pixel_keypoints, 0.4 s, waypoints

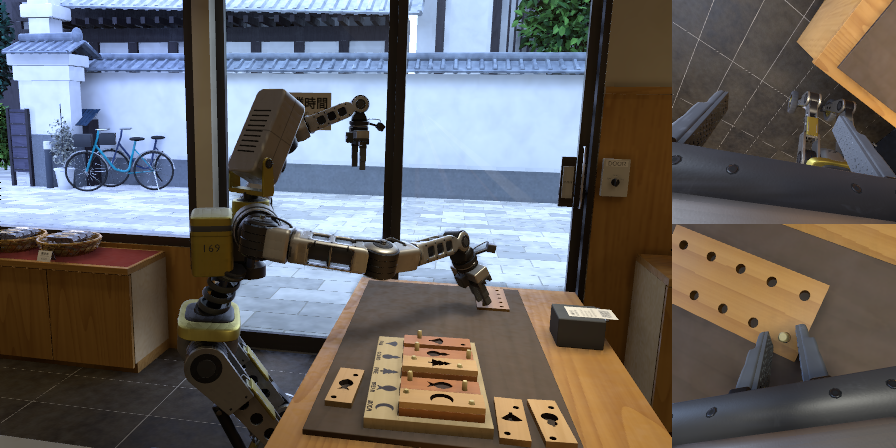R 423 215 1699, 46 80 39, 44 18 -88, 26. L 78 -208 2071, -2 98 19, 19 19 -96, 110. Base. Camera 1403, 2 -98 -19

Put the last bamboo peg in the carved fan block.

R629562500643608493647611506 L522359500
